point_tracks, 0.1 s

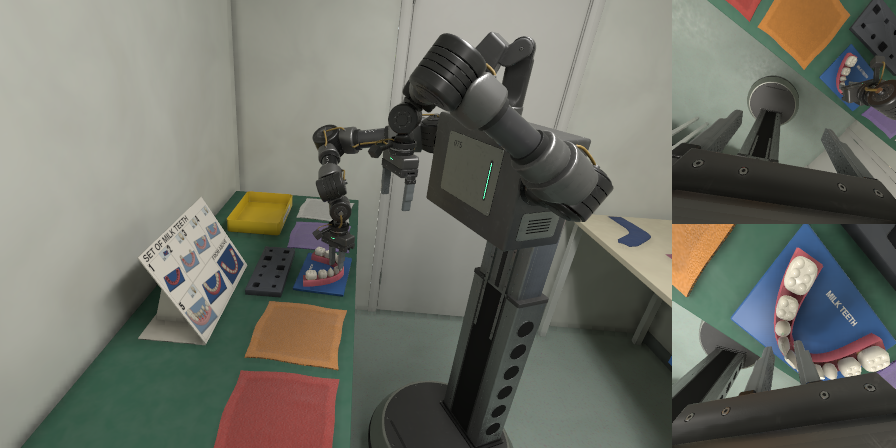R 1 137 1378, -6 90 42, -74 -32 59, 28. L 157 -70 1048, -6 90 43, -33 -42 85, 110. Base. Camera 1588, 6 -90 -43
0: (337.4, 231.4, 1.328)
1: (340.6, 265.0, 1.364)
2: (330.2, 259.7, 1.393)
10: (399.9, 152.1, 0.997)
11: (383.6, 188.1, 1.103)
12: (406.1, 206.0, 0.994)
base: (0.000, 0.000, 0.000)

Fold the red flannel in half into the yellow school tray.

0: (337.7, 224.4, 1.317)
1: (342.5, 259.2, 1.349)
2: (329.1, 252.5, 1.386)
10: (399.8, 152.1, 0.998)
11: (383.5, 188.1, 1.104)
12: (406.0, 206.0, 0.994)
